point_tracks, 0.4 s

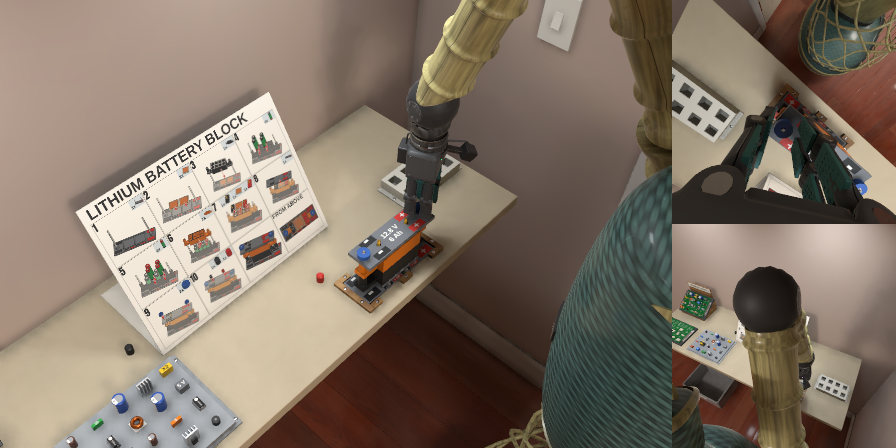R 159 -45 1356, 1 66 75, -35 70 -62, 33. Camera 1964, 0 -67 -75
0: (425.9, 151.5, 1.266)
1: (424.1, 189.5, 1.372)
2: (416.3, 208.7, 1.339)

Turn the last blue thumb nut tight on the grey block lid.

0: (426.3, 150.7, 1.264)
1: (412.0, 189.7, 1.369)
2: (429.1, 206.9, 1.339)
